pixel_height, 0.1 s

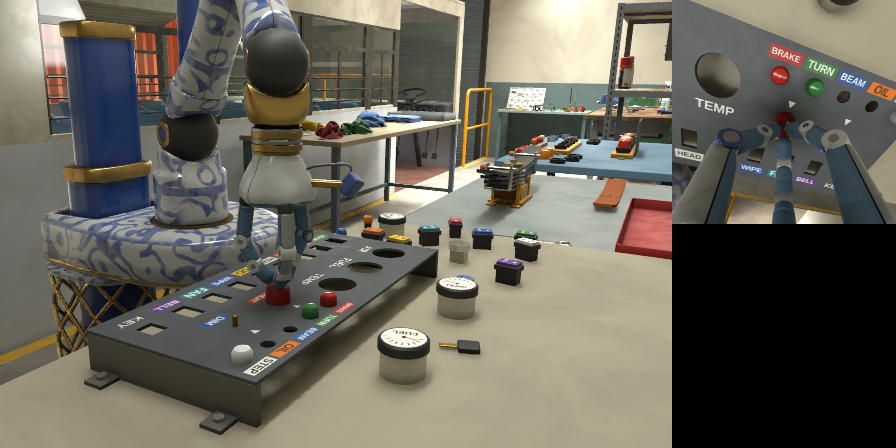R -69 237 693, -1 100 0, -65 -1 -76, 9, tips 0 -13 146, 10 6 146, -10 6 146. Base. Camera 322, 0 24 97, 100 -1 0

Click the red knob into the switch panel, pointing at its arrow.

R277282072500500500495t500503499i496498498m503498498 B500500500
